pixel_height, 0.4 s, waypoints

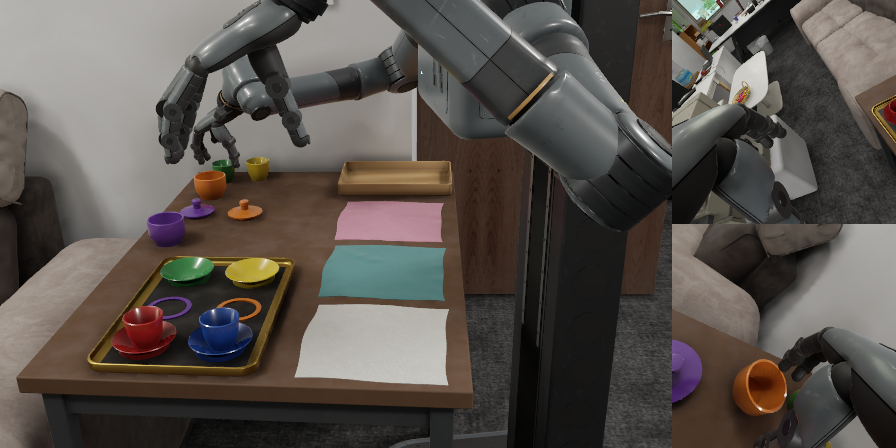R -282 489 1591, 10 98 17, -86 0 51, 72, tips 17 2 124, 28 91 124, 6 91 124, -13 40 66. L -103 196 702, 0 100 0, 100 0 9, 96, tips 17 13 122, 29 -106 123, 6 -107 125, -18 -107 121. Base. Camera 584, -2 38 92, 100 4 0

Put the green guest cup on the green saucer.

R220148084500500500499t499500500i500500500m500500500r500500500 L237137389 B500500500
